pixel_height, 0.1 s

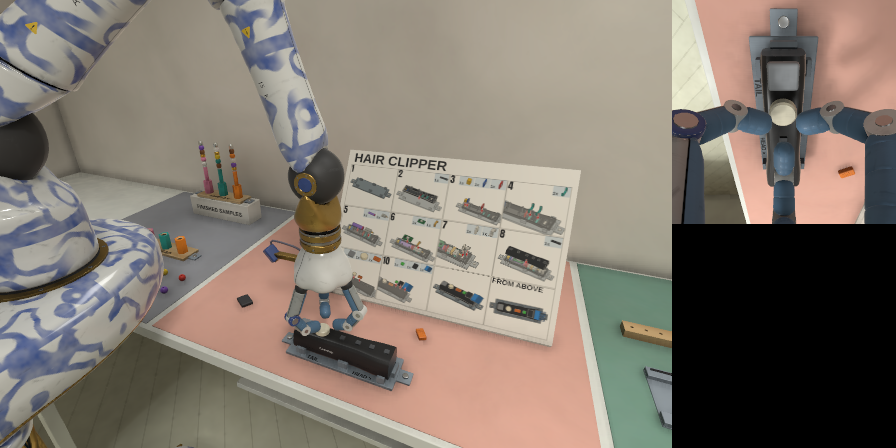R -25 408 466, 2 100 0, 82 -1 57, 23, tips 0 -20 133, 17 10 133, -17 10 133. Base. Camera 467, -1 44 90, 100 2 0

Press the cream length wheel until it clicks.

R324324058501500501491t500502500i495497500m505497500 B500500500
